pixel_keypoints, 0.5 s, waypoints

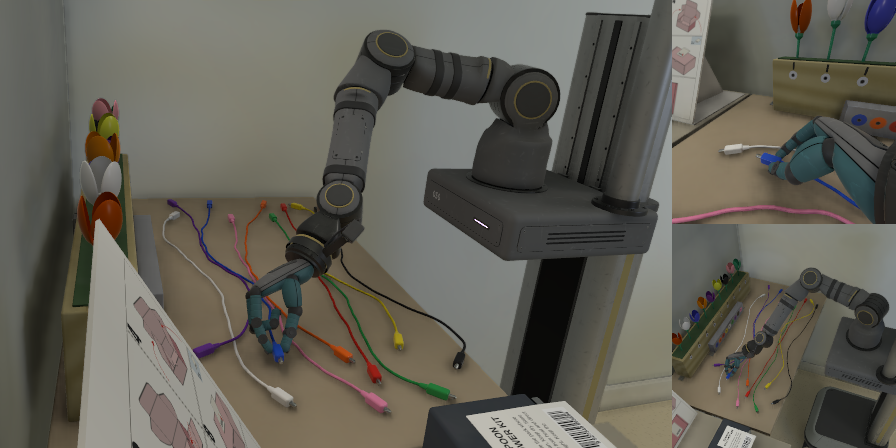R -73 148 734, 11 92 -36, -96 0 -27, 0, tips 13 30 104, 13 50 105, 5 37 59. Base. Camera 413, 10 -94 -33

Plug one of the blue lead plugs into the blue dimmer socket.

R439492538424615520412614533t500509498i501492497m500500496
